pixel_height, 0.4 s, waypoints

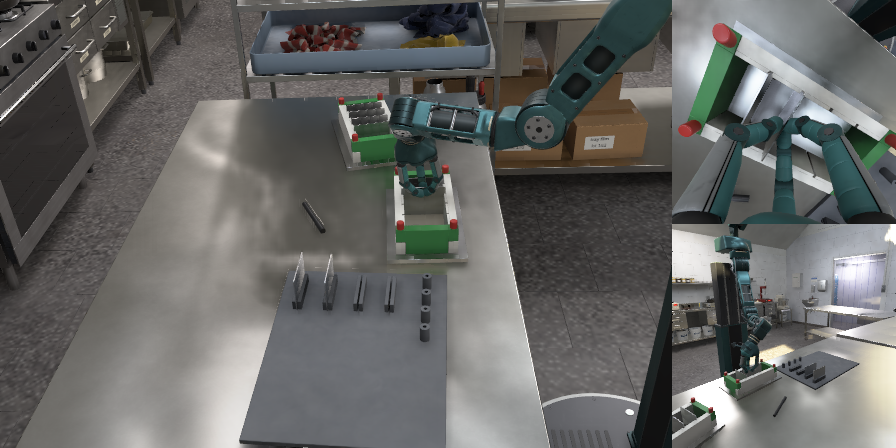R 139 870 1428, 16 98 7, -3 7 -100, 0, tips 0 -10 153, 6 4 150, -6 3 151. Base. Camera 953, -4 55 83, 100 6 0

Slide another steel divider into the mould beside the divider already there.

R422189083500500500504t500497500i502501500m498501500 B500500500
